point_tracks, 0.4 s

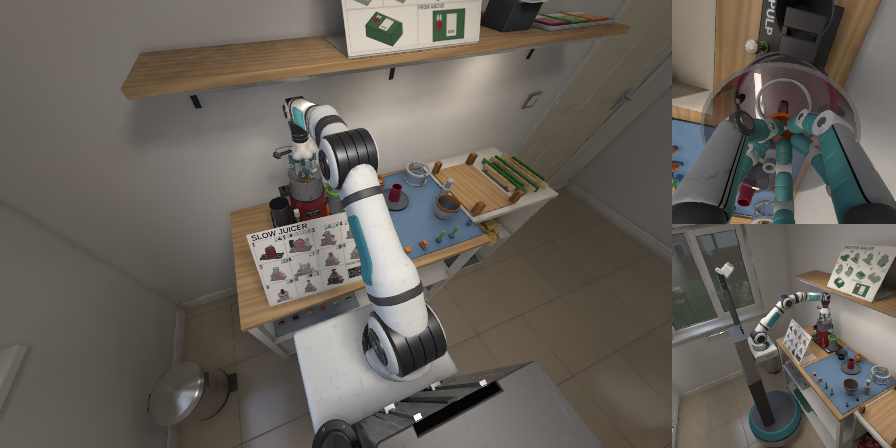R -125 -207 915, 1 65 76, 37 -71 60, 10, tips 0 -14 144, 18 -5 147, 9 12 146, -6 8 143, -20 -6 148. Base. Head -20 52. Camera 856, 0 -61 -79
0: (300.5, 145.6, 0.823)
1: (302.7, 174.5, 0.906)
2: (306.0, 170.2, 0.924)
3: (0.000, -0.014, 0.144)
4: (0.018, -0.005, 0.147)
5: (0.009, 0.012, 0.146)
6: (-0.006, 0.008, 0.143)
7: (-0.020, -0.006, 0.148)
base: (0.000, 0.000, 0.000)
head: (-0.349, 0.907)

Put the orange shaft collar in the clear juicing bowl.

0: (301.2, 151.5, 0.843)
1: (303.8, 178.5, 0.928)
2: (305.9, 175.7, 0.940)
4: (0.011, -0.003, 0.143)
5: (0.005, 0.007, 0.143)
6: (-0.005, 0.008, 0.143)
7: (-0.010, -0.004, 0.143)
